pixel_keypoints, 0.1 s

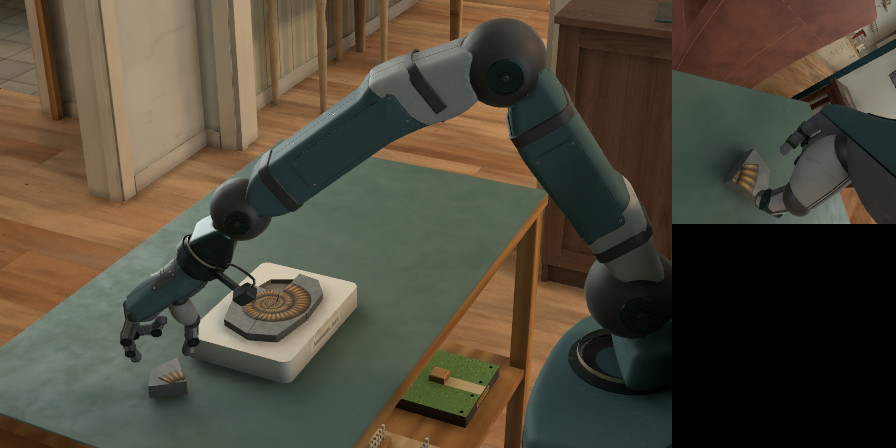R -227 164 1453, -2 78 63, -98 10 -16, 33, tips 15 14 125, 15 80 126, 6 44 75. Base. Camera 882, -2 -88 -47

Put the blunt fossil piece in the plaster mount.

R319587501348684501304693500t500500500i500501500m500500500 B500500500
